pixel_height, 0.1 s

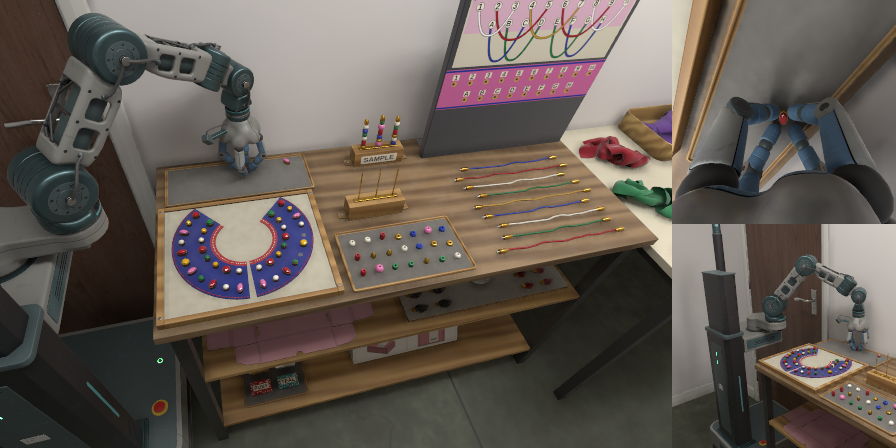R -201 760 889, 0 100 0, -5 0 100, 23, tips 0 -21 157, 20 0 157, 0 21 158, -20 0 157. Base. Camera 787, 5 74 67, 100 -7 0

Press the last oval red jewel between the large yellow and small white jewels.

R244165022500500500501t500500500i500500500m500500500r500500500 B500500500
